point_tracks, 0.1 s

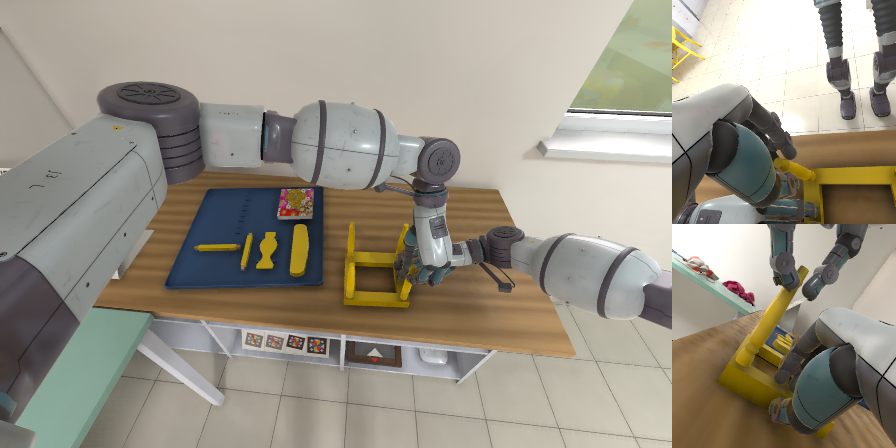R 196 143 767, -57 54 62, -82 -43 -38, 18, tips 21 38 153, 30 77 154, 6 77 155. L 176 100 639, -9 56 83, -37 -79 49, 16, tips 22 -40 154, 34 -77 155, 9 -77 155. Base. Head 6 46. Camera 686, 0 -70 -72
0: (441.6, 254.3, 0.693)
1: (411.4, 277.4, 0.774)
2: (401.3, 272.4, 0.759)
3: (0.021, 0.038, 0.153)
4: (0.030, 0.077, 0.154)
5: (0.006, 0.077, 0.155)
10: (431.6, 240.1, 0.540)
11: (407.8, 259.9, 0.648)
12: (415.7, 273.6, 0.630)
13: (0.022, -0.040, 0.154)
14: (0.034, -0.077, 0.155)
15: (0.009, -0.077, 0.155)
base: (0.000, 0.000, 0.000)
head: (0.105, 0.803)

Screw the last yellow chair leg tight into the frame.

0: (440.4, 255.8, 0.697)
1: (410.7, 278.9, 0.778)
2: (401.2, 274.4, 0.765)
3: (0.021, 0.039, 0.153)
5: (0.006, 0.072, 0.154)
10: (433.8, 237.8, 0.545)
11: (405.2, 261.8, 0.646)
12: (418.2, 272.1, 0.634)
13: (0.021, -0.039, 0.154)
